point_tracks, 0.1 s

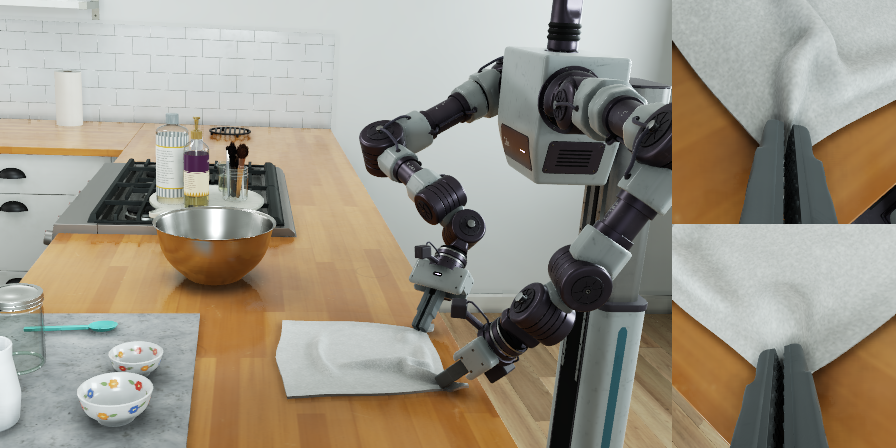R 152 200 1508, -43 83 -36, -82 -19 55, 4. L 167 256 1312, -58 55 59, 60 -19 77, 4. Camera 1510, 5 -96 -27
0: (441.6, 276.0, 1.551)
1: (422.2, 332.5, 1.501)
2: (410.9, 329.1, 1.514)
10: (490.0, 347.2, 1.241)
11: (442.0, 379.1, 1.321)
12: (434.4, 384.2, 1.302)

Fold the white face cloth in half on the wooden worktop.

0: (441.4, 274.3, 1.550)
1: (422.6, 331.1, 1.500)
2: (410.3, 327.4, 1.514)
10: (490.5, 345.9, 1.239)
11: (441.5, 378.1, 1.318)
12: (435.3, 382.4, 1.303)
